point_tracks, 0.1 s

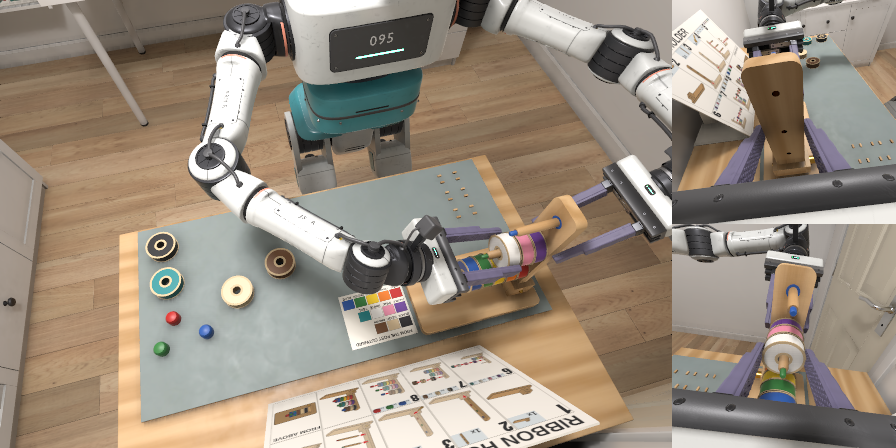R 281 47 669, 92 -6 39, 25 85 -47, 61. L 367 25 672, -79 46 40, -25 -85 47, 60. Base. Camera 799, -1 -48 -88
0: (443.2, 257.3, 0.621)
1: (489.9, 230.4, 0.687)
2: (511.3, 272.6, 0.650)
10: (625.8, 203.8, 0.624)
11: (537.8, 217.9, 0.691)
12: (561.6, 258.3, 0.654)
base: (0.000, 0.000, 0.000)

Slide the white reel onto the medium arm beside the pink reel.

0: (444.7, 257.0, 0.621)
1: (489.3, 226.6, 0.691)
2: (514.8, 276.5, 0.646)
10: (625.7, 203.8, 0.624)
11: (539.2, 220.4, 0.689)
12: (560.1, 255.6, 0.656)
